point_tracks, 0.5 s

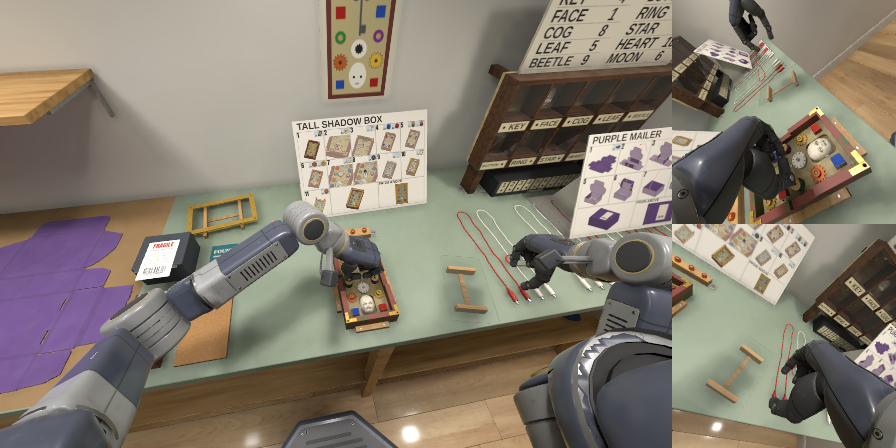R 391 104 553, 0 68 74, 3 -74 68, 24, tips 15 19 124, 15 74 125, 7 43 74, -10 40 66, -21 39 59. L 62 131 632, 2 67 75, -99 13 -10, 0, tips 18 -37 102, 20 -54 101, 6 -43 70, -10 -41 62, -21 -40 56. Base. Camera 619, 0 -68 -74
0: (554.6, 235.7, 0.465)
1: (524.2, 281.1, 0.538)
2: (514.9, 263.2, 0.568)
3: (0.015, 0.019, 0.124)
4: (0.015, 0.074, 0.125)
5: (0.007, 0.043, 0.074)
6: (-0.010, 0.040, 0.066)
7: (-0.021, 0.039, 0.059)
10: (363.8, 247.4, 0.542)
11: (356.5, 277.5, 0.631)
12: (364.6, 276.2, 0.633)
13: (0.018, -0.037, 0.102)
14: (0.020, -0.054, 0.101)
15: (0.006, -0.043, 0.070)
16: (-0.010, -0.041, 0.062)
17: (-0.021, -0.040, 0.056)
base: (0.000, 0.000, 0.000)

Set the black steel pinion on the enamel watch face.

0: (554.6, 235.7, 0.464)
1: (524.2, 281.2, 0.538)
2: (514.9, 263.2, 0.568)
3: (0.015, 0.020, 0.124)
4: (0.015, 0.073, 0.125)
10: (312.1, 238.5, 0.542)
11: (309.2, 270.9, 0.629)
12: (322.9, 268.2, 0.633)
13: (0.017, -0.026, 0.107)
14: (0.018, -0.067, 0.108)
15: (0.007, -0.043, 0.074)
16: (-0.010, -0.041, 0.066)
17: (-0.021, -0.040, 0.058)
